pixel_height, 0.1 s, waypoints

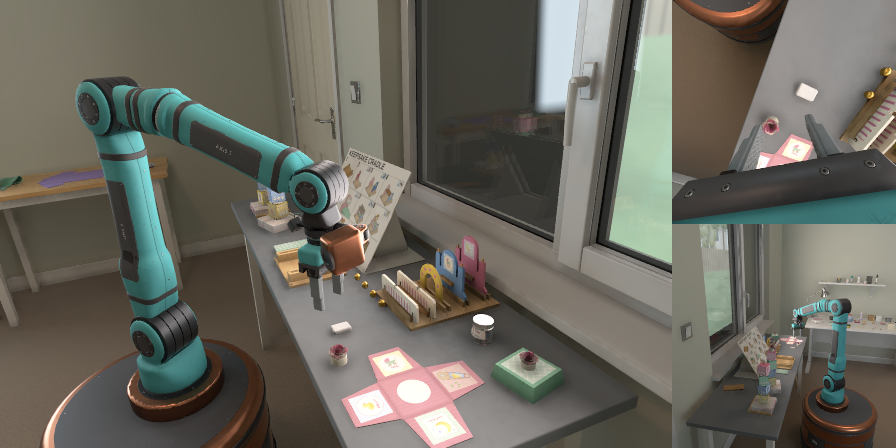R -47 435 760, -1 100 1, 54 -1 84, 57. Base. Camera 553, -3 35 94, 100 7 0

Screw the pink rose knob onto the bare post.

R334326078499498500500 B500500500
